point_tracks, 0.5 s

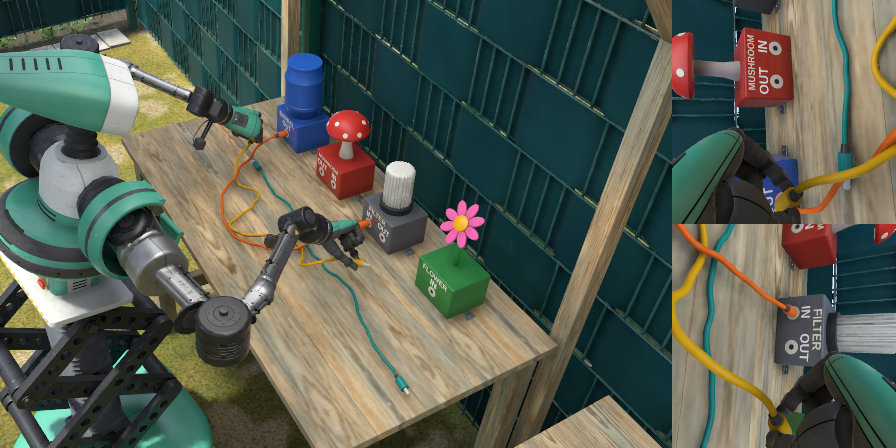R 42 84 1664, 55 74 38, 25 -58 77, 4, tips 14 34 124, 16 59 126, 6 45 62, -10 43 56, -22 42 51. L -230 -235 2011, 7 18 98, -97 -22 11, 4, tips 12 -34 124, 17 -60 126, 6 -45 62, -10 -43 56, -22 -42 51. Base. Camera 1235, 5 -76 -65
0: (324.0, 220.9, 1.618)
1: (352.1, 263.3, 1.655)
2: (354.5, 256.8, 1.673)
3: (0.014, 0.034, 0.124)
4: (0.016, 0.059, 0.126)
5: (0.006, 0.045, 0.062)
6: (-0.010, 0.043, 0.056)
7: (-0.022, 0.042, 0.051)
10: (243.1, 124.2, 1.894)
11: (247.5, 137.0, 2.013)
12: (255.7, 138.7, 2.010)
13: (0.012, -0.034, 0.124)
14: (0.017, -0.060, 0.126)
15: (0.006, -0.045, 0.062)
16: (-0.010, -0.043, 0.056)
17: (-0.022, -0.042, 0.051)
base: (0.000, 0.000, 0.000)

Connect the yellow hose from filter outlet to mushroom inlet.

0: (329.6, 211.8, 1.630)
1: (358.1, 246.5, 1.692)
2: (356.9, 240.9, 1.708)
3: (0.020, 0.065, 0.110)
4: (0.022, 0.029, 0.111)
5: (0.006, 0.045, 0.063)
7: (-0.021, 0.041, 0.051)
10: (262.3, 136.2, 1.846)
11: (275.8, 152.9, 1.959)
12: (281.7, 155.8, 1.951)
13: (0.021, -0.065, 0.110)
14: (0.022, -0.031, 0.111)
17: (-0.021, -0.042, 0.051)
